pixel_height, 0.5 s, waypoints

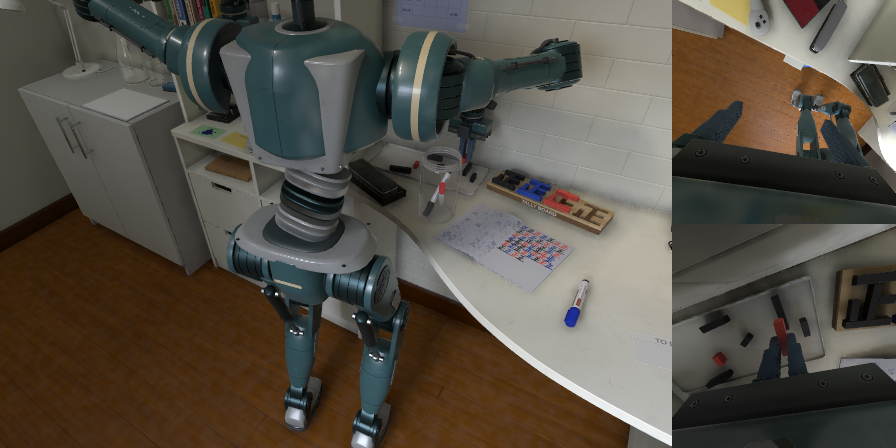R 347 683 1137, 0 100 0, 78 0 -62, 10. L -269 401 1189, 0 100 0, 92 0 -38, 110. Base. Camera 756, -3 63 78, 100 5 0

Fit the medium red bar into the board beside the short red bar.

R529176070500510500490 L243064355 B500500500
